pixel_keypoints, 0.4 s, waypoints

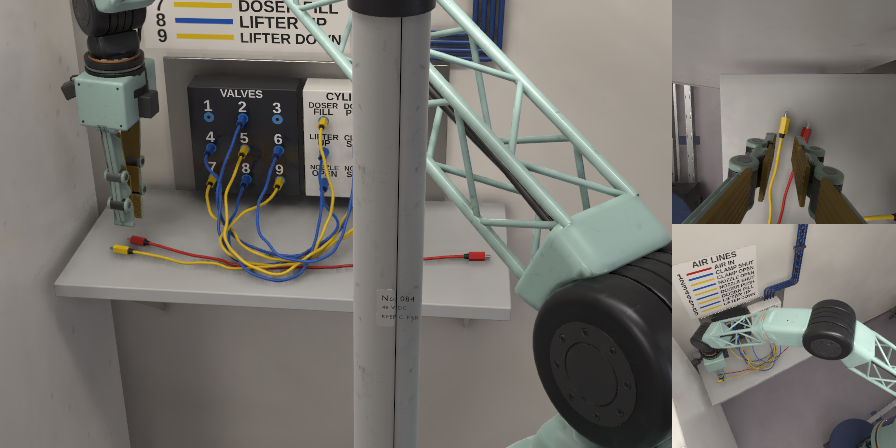R -337 -26 1676, -1 88 48, 26 -46 85, 22. Camera 856, -1 -88 -48

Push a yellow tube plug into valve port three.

R286392506286500506297482506
